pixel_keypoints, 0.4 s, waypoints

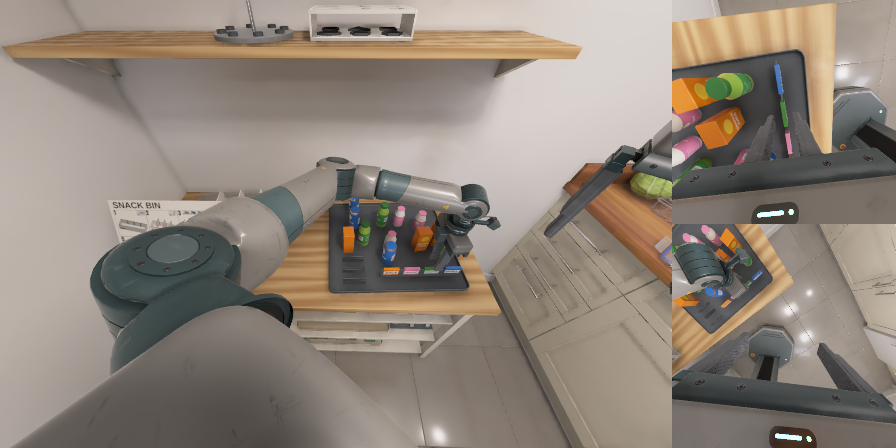R 387 42 313, 0 68 73, 71 52 -48, 128. L 328 124 734, 0 68 73, 2 73 -68, 33. Base. Head 45 47. Camera 715, 0 -68 -73

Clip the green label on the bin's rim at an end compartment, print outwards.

R870440500712502500849595500 L607534547596576543592556541 B500500500 E499500
